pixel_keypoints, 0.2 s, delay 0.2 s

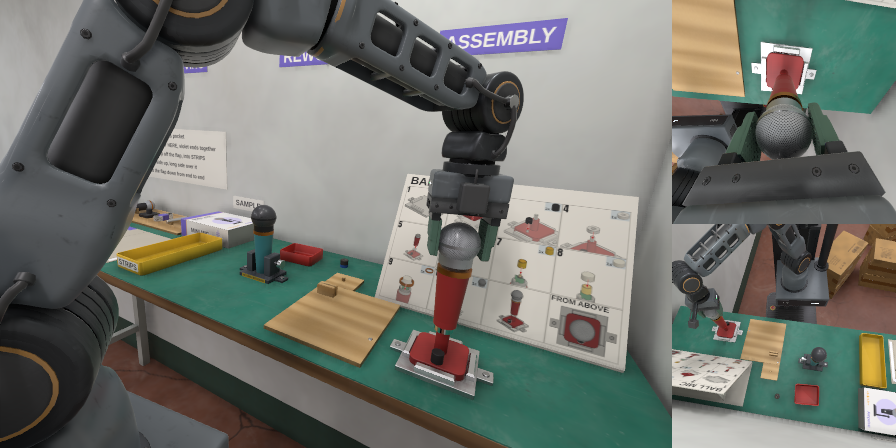R 172 32 436, -6 97 25, 98 10 -17, 56. Base. Camera 319, 7 -97 -25

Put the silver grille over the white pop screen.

R633405500592521555650546440
